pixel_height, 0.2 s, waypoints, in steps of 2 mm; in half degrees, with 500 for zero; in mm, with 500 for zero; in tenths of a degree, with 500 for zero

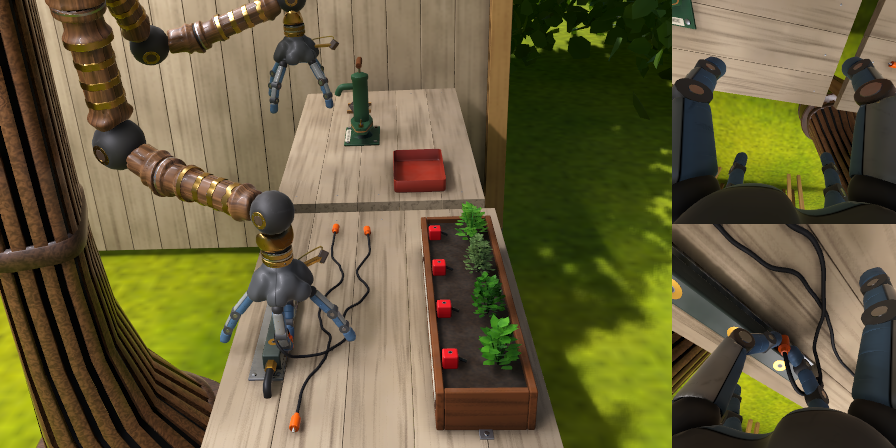R -152 890 1248, 1 100 0, -7 0 -100, 14, tips 0 -18 180, 127 0 171, 3 15 178, -127 0 171. L -145 666 2119, 0 100 0, 78 0 -63, 195, tips 0 110 179, 110 0 179, 0 -110 179, -110 0 179. Base. Camera 1731, -3 46 89, 100 6 0

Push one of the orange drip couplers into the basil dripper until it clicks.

R284338420500500501486t500510495i503500498m497489494r496500498 L299096533500500500500 B500500500
